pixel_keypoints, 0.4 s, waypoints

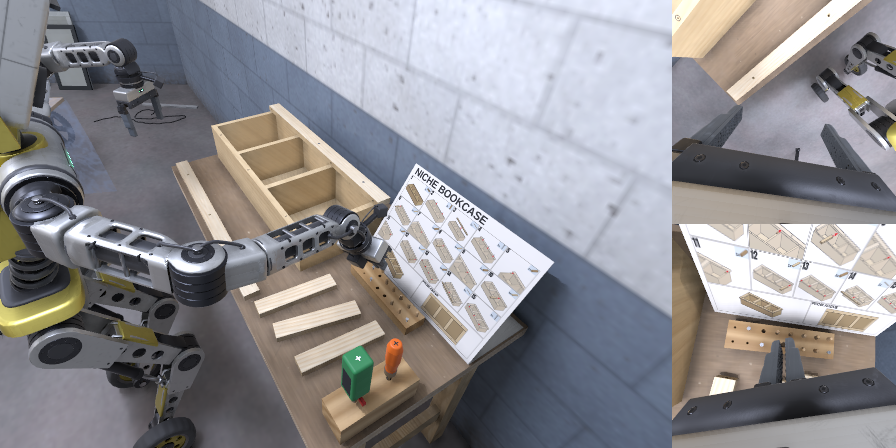R 107 97 909, 47 48 74, 74 24 -63, 6. L -586 -311 1155, 0 75 66, -32 63 -71, 110. Base. Camera 810, 1 -75 -66

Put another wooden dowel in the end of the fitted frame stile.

R503481526528522503535518511 L297292500 B500500500
